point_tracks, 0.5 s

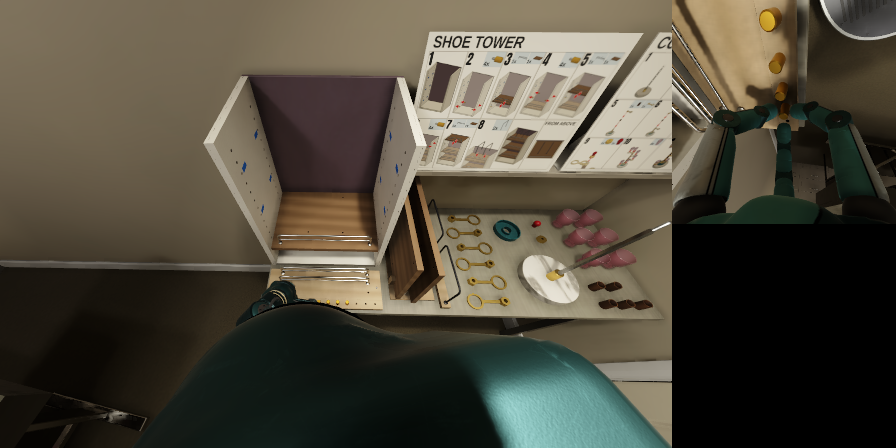R -180 248 722, -22 37 90, -59 68 -43, 19, tips 0 -18 152, 15 9 152, -16 9 153. Base. Head -23 56. Camera 771, 0 -56 -83
0: (278.9, 297.0, 0.614)
1: (283.5, 294.8, 0.730)
2: (275.0, 304.9, 0.714)
3: (0.000, -0.018, 0.152)
4: (0.015, 0.009, 0.152)
5: (-0.016, 0.009, 0.153)
base: (0.000, 0.000, 0.000)
head: (-0.402, 0.976)

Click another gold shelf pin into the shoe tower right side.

0: (279.6, 297.9, 0.621)
1: (283.0, 296.8, 0.735)
2: (276.6, 304.3, 0.723)
3: (0.000, -0.013, 0.152)
4: (0.012, 0.007, 0.153)
5: (-0.010, 0.006, 0.153)
